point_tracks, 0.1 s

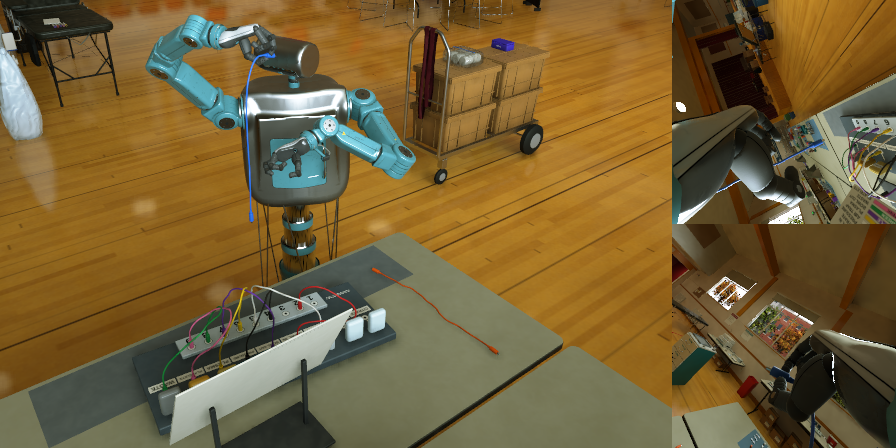R -170 -437 1546, 70 70 14, 63 -50 -59, 2, tips 19 34 106, 19 56 107, 6 45 62. L -166 -140 1753, -17 83 -53, 98 10 -15, 29, tips 16 -16 107, 16 -78 108, 6 -43 75. Base. Camera 1244, 0 -85 -53
0: (237.6, 23.2, 1.529)
1: (268.1, 60.1, 1.552)
2: (272.7, 54.6, 1.539)
3: (0.019, 0.034, 0.106)
4: (0.019, 0.056, 0.107)
5: (0.006, 0.045, 0.062)
10: (287.8, 145.5, 1.816)
11: (287.4, 176.8, 1.749)
12: (271.5, 175.4, 1.757)
13: (0.016, -0.016, 0.107)
14: (0.016, -0.078, 0.108)
15: (0.006, -0.043, 0.075)
base: (0.000, 0.000, 0.000)

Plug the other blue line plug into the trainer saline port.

0: (237.6, 23.3, 1.528)
1: (268.2, 60.0, 1.551)
2: (272.5, 54.9, 1.539)
3: (0.019, 0.040, 0.103)
4: (0.019, 0.050, 0.104)
5: (0.006, 0.045, 0.063)
10: (287.9, 145.5, 1.816)
11: (287.4, 176.8, 1.749)
12: (271.7, 175.4, 1.757)
15: (0.007, -0.043, 0.074)
